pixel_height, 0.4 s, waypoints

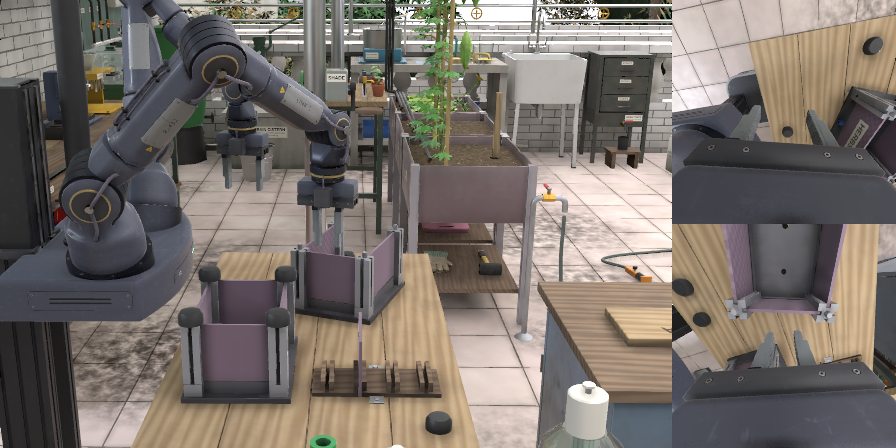R -15 499 1529, 0 100 0, 97 0 -25, 28. L -212 466 1841, 0 100 0, 97 0 -26, 66. Base. Camera 673, 0 29 96, 100 0 0

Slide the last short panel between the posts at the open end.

R339263161499490500499 L243183207500500500500 B500500500
